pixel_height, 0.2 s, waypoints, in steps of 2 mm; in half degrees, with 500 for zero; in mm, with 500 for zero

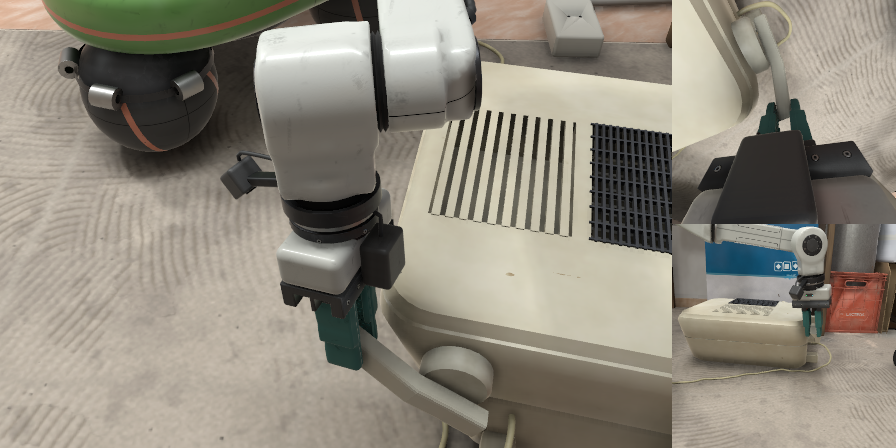R 7 487 344, 10 98 -16, -43 -10 -90, 20. Camera 653, -1 72 70, 100 1 0

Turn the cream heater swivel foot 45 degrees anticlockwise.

R359332089504500517480
